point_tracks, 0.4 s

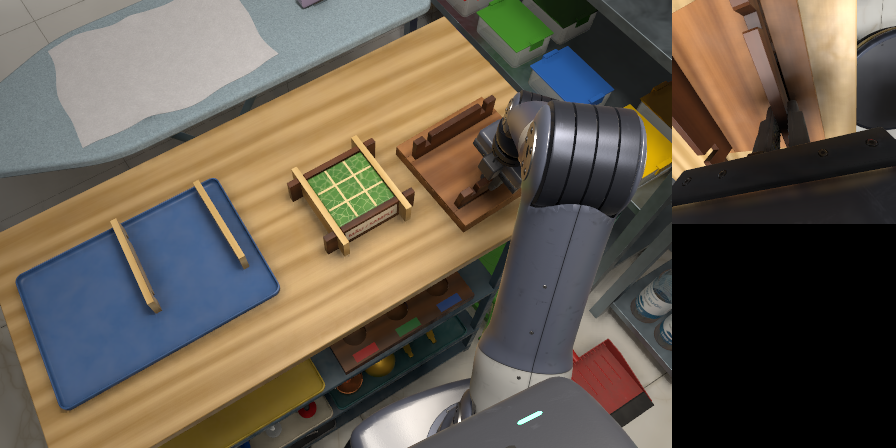R 280 -81 1096, -3 33 94, 54 80 -26, 12. Base. Camera 1009, -5 -47 -88
0: (510.1, 148.8, 0.982)
1: (484.8, 171.4, 1.100)
2: (495.5, 185.1, 1.092)
base: (0.000, 0.000, 0.000)

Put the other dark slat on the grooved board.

0: (507.1, 146.4, 0.989)
1: (486.2, 176.4, 1.103)
2: (493.2, 184.7, 1.096)
